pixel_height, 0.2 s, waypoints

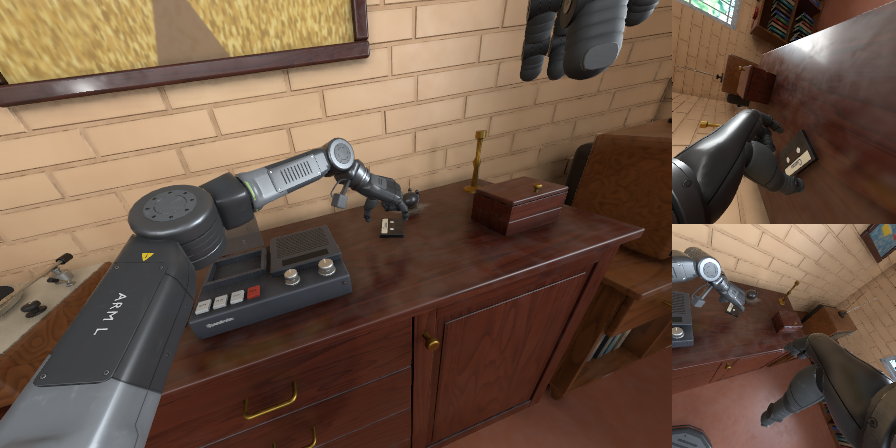R 134 -6 165, 0 100 0, 50 0 87, 96, tips 15 -12 123, 21 106 124, 4 106 125, -13 107 122, -28 104 102. L 93 284 542, 8 91 42, -98 0 19, 55, tips 15 1 125, 15 -94 126, 6 -43 74, -10 -40 66, -21 -39 60. Camera 342, -7 46 88, 99 15 0

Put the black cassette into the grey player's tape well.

R558055348500500500500 L390224031502503499501t500500500i500500500m500500500r500500500l500500500
